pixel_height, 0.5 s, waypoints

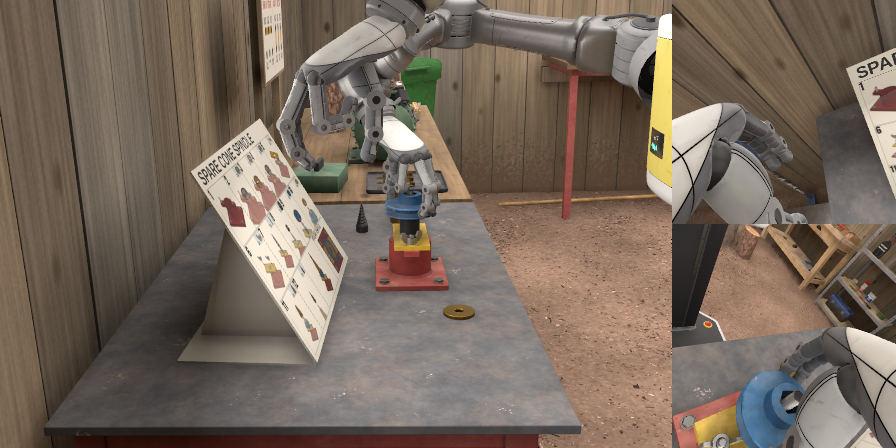R 113 343 1250, 0 100 0, 55 0 -83, 75, tips 11 5 134, 27 97 135, 7 96 135, -12 47 60. L -4 168 837, 0 100 0, 95 0 30, 54, tips 13 -16 134, 25 -86 136, 7 -86 135, -11 -44 72. Base. Camera 474, -1 29 96, 100 3 0

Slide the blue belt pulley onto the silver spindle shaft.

R408207123500500500485t499520498i499490500m500489499r500499500 L336151306500500500499t500500500m500500500r500500499 B500500500
